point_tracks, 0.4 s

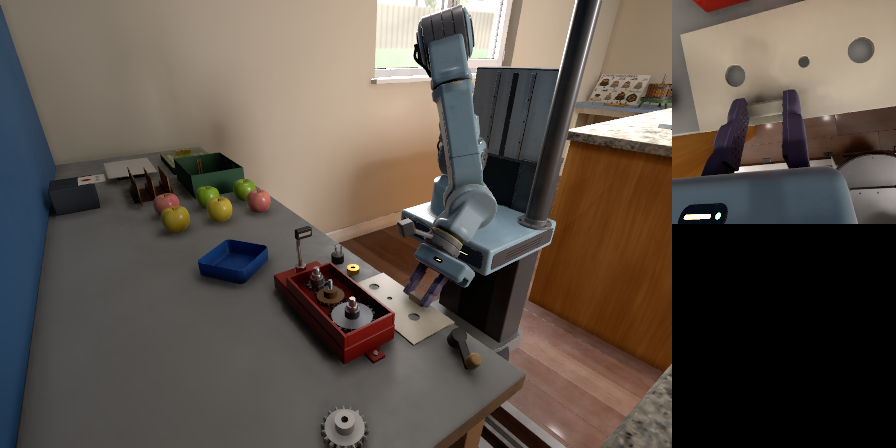R 141 122 669, -56 83 -3, -56 -34 76, 31. Camera 1214, -1 -91 -42
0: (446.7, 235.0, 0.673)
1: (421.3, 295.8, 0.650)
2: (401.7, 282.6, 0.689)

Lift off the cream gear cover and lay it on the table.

0: (446.1, 236.1, 0.674)
1: (424.3, 299.2, 0.645)
2: (398.8, 282.1, 0.696)
